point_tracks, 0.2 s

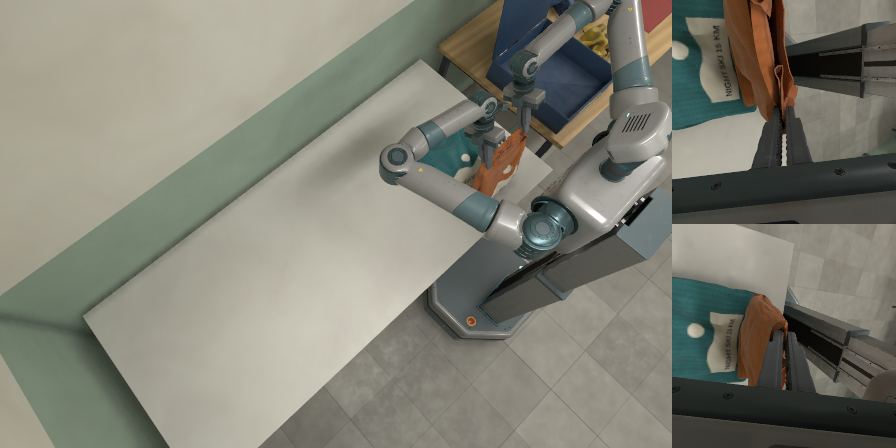R 676 -343 1515, 32 62 71, 59 46 -66, 5. L 532 -210 1485, 32 63 71, 60 45 -66, 6. Base. Camera 2425, -1 -35 -94
0: (522.8, 99.8, 1.429)
1: (519.8, 126.5, 1.523)
2: (526.0, 128.6, 1.506)
10: (483.7, 137.0, 1.399)
11: (489.0, 164.7, 1.476)
12: (482.8, 162.0, 1.493)
base: (0.000, 0.000, 0.000)

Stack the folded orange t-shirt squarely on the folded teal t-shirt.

0: (515.3, 99.1, 1.453)
1: (512.8, 125.5, 1.546)
2: (518.6, 127.5, 1.530)
10: (477.2, 135.8, 1.422)
11: (482.7, 163.1, 1.499)
12: (476.9, 160.6, 1.515)
